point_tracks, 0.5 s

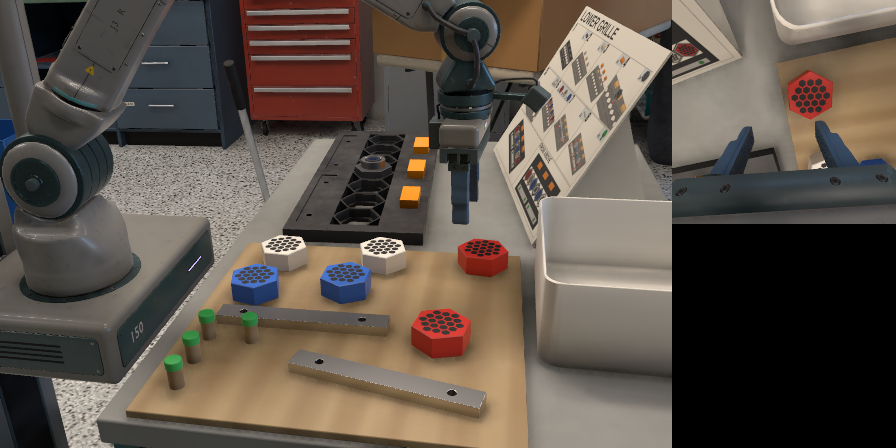R 171 -28 941, 7 91 40, -32 40 -86, 68. Camera 1276, -5 -91 -41
0: (464.9, 113.2, 0.893)
1: (470.0, 190.0, 0.979)
2: (459.0, 215.2, 0.903)

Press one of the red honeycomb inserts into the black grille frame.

0: (486.0, 135.8, 0.860)
1: (488.0, 213.4, 0.946)
2: (477.0, 241.3, 0.870)
